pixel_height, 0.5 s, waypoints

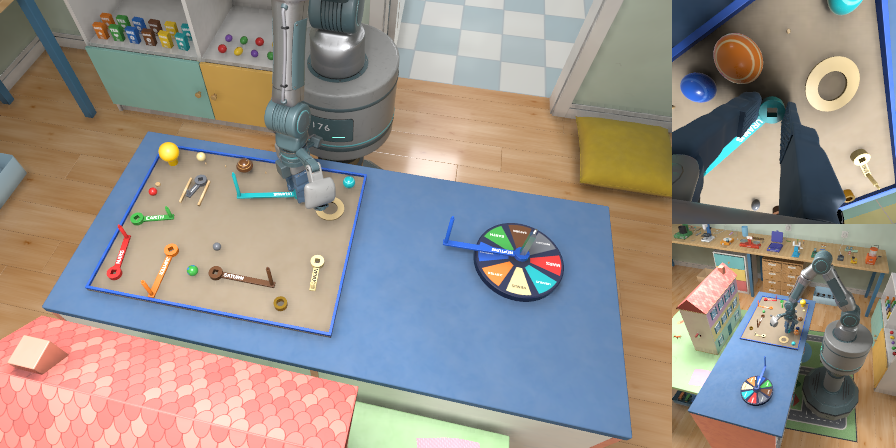R -97 974 741, 5 100 -7, 53 -9 -84, 30. Base. Camera 1009, -1 83 56, 100 1 0

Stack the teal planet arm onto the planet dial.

R331185104500465500490
